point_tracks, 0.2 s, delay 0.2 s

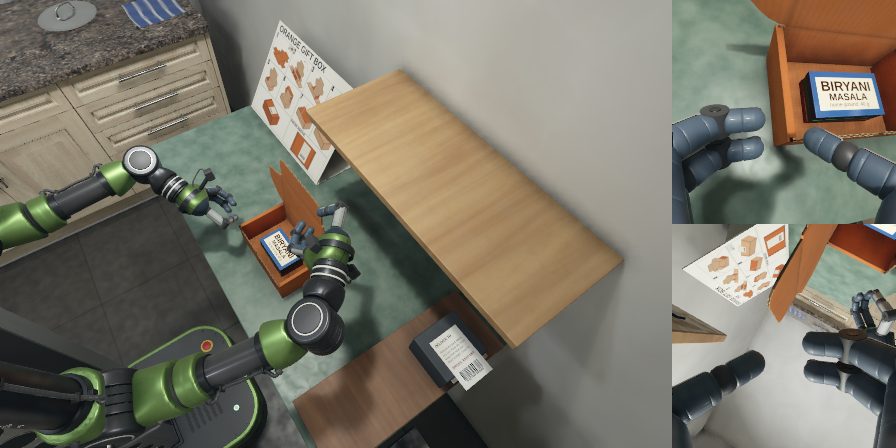R -46 -12 744, -29 -53 79, -68 70 22, 25, tips 0 -22 129, 12 21 130, -12 21 131. L -256 -29 974, 67 26 70, 41 66 -63, 26, tips 0 22 129, 12 -21 130, -12 -21 130. Base. Camera 925, 1 -53 -85
0: (328.4, 253.5, 0.648)
1: (319.2, 208.6, 0.739)
2: (303.6, 224.9, 0.749)
3: (0.000, -0.022, 0.129)
4: (0.012, 0.021, 0.130)
5: (-0.012, 0.021, 0.131)
10: (190.6, 197.5, 0.890)
11: (236.8, 217.6, 0.959)
12: (232.4, 206.1, 0.988)
13: (0.000, 0.022, 0.129)
14: (0.012, -0.021, 0.130)
15: (-0.012, -0.021, 0.130)
base: (0.000, 0.000, 0.000)

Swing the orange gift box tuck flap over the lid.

0: (328.2, 256.4, 0.657)
1: (319.2, 211.6, 0.748)
2: (303.8, 227.6, 0.757)
10: (191.8, 199.8, 0.899)
11: (237.5, 219.6, 0.967)
12: (233.1, 208.1, 0.997)
